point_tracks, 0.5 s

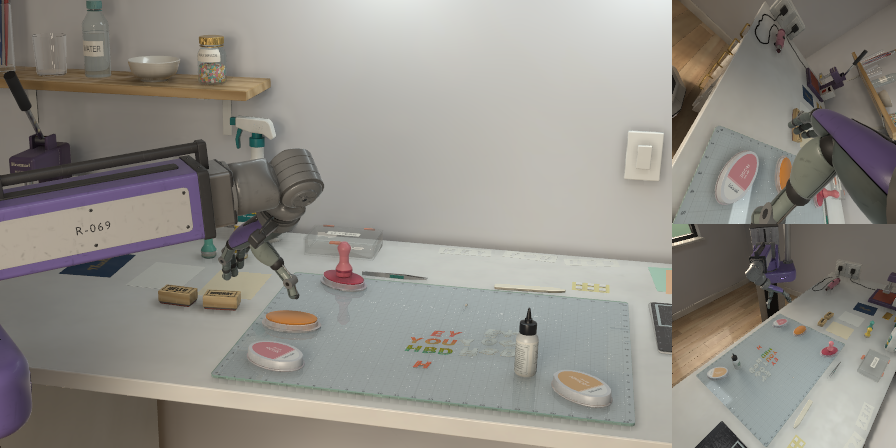R -117 93 1619, 18 85 50, -79 -18 59, 93, tips 15 -19 118, 21 112 114, 4 113 118, -13 114 114, -28 109 93. Camera 709, 1 -96 -30
0: (241.7, 217.3, 1.558)
1: (287.2, 291.0, 1.586)
2: (232.4, 275.5, 1.652)
3: (0.015, -0.019, 0.118)
4: (0.021, 0.112, 0.114)
5: (0.004, 0.113, 0.118)
6: (-0.013, 0.114, 0.114)
7: (-0.028, 0.109, 0.093)

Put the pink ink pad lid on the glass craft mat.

done
